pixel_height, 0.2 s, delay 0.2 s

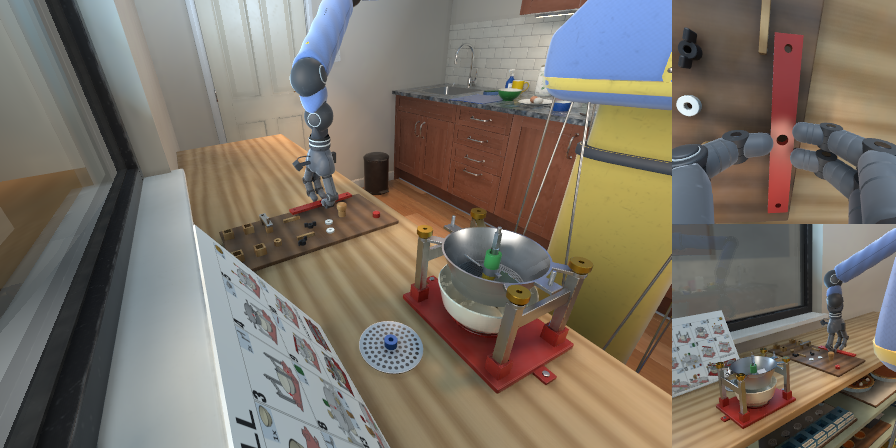R -71 424 898, -6 99 10, -50 -12 86, 18, tips 0 -23 159, 15 18 160, -15 18 160. Base. Camera 455, -3 49 87, 100 6 0

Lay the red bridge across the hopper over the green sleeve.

R332188097499514500485t500511495i500491495m500490495 B500500500
